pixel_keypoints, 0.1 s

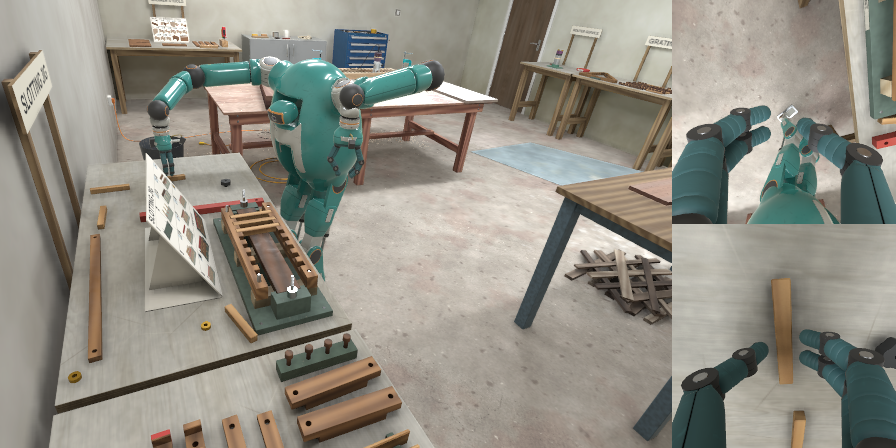R -662 -209 1589, -6 87 48, 52 44 -73, 30, tips 0 -24 145, 12 23 147, -12 23 146. L 28 -167 1292, -7 86 51, -100 -3 -9, 25, tips 0 22 146, 12 -21 147, -12 -21 146. Base. Camera 721, 8 -86 -51

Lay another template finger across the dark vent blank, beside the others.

R327381505331422502333428508t500502500i500497500m500498500 L511366500502420500514421500t500500500i500500500m500500500 B500500500
